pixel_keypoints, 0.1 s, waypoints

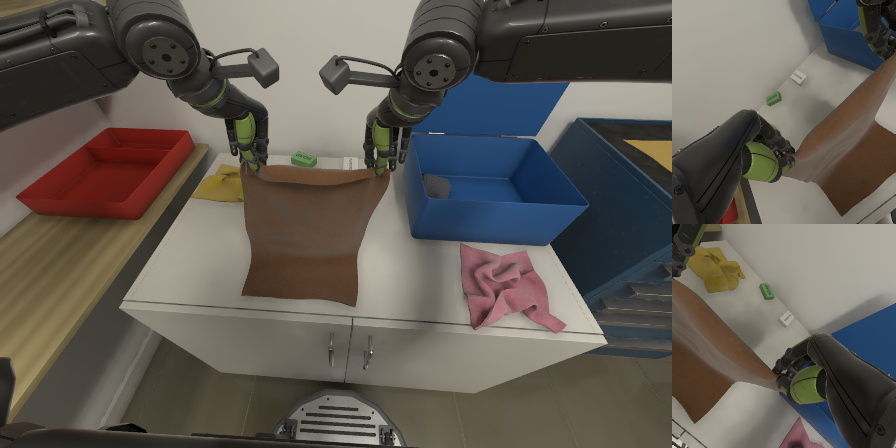R 75 -98 448, 2 73 68, -14 -67 73, 0, tips 15 46 122, 26 55 125, 4 57 125, -12 51 122, -28 52 110. L -141 -111 451, -4 73 68, -25 66 -71, 0, tips 16 -39 124, 22 -53 126, 2 -52 126, -13 -47 121, -28 -49 109. Base. Head 3 49. Camera 574, 0 -66 -75

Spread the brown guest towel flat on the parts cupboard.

R546328616540425607537417603t505526485i493484493m501490495r500500500l500501500 L416319617427416608432408603t504467482i497522490m502510495l500499500 B500500500 E495498
